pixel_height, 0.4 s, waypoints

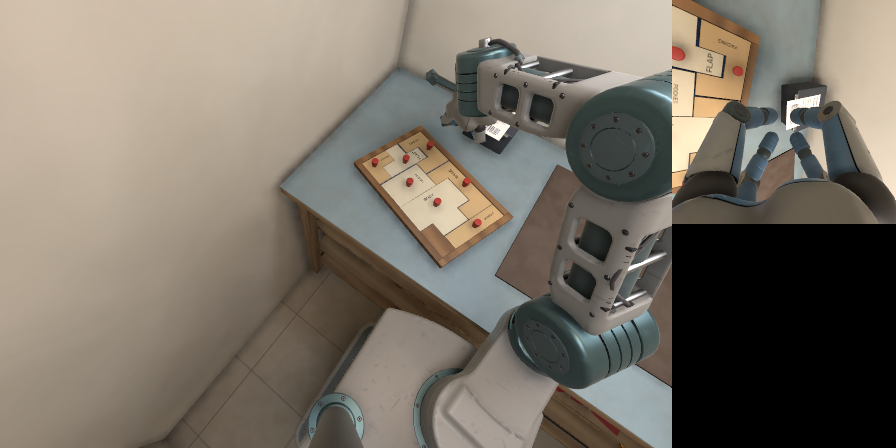R 314 562 545, 35 82 45, 92 -40 2, 31, tips 0 -25 158, 25 0 157, 0 25 157, -24 0 157. Base. Camera 727, 0 90 44, 100 0 0

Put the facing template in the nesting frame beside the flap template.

done
